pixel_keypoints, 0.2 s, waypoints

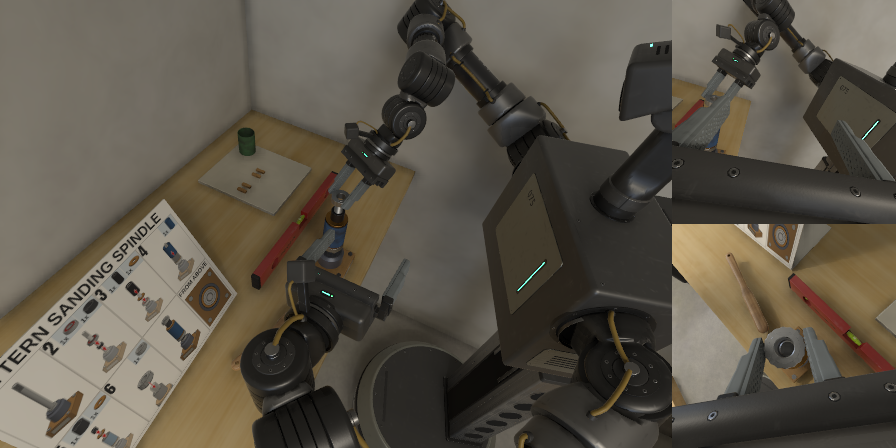R 10 -60 805, -59 73 35, -54 -68 49, 41. L 41 43 538, 49 -57 66, 87 34 -35, 110. Camera 829, 11 -65 -75

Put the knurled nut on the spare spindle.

R538394504510469509498449499 L485632501569568501489519501
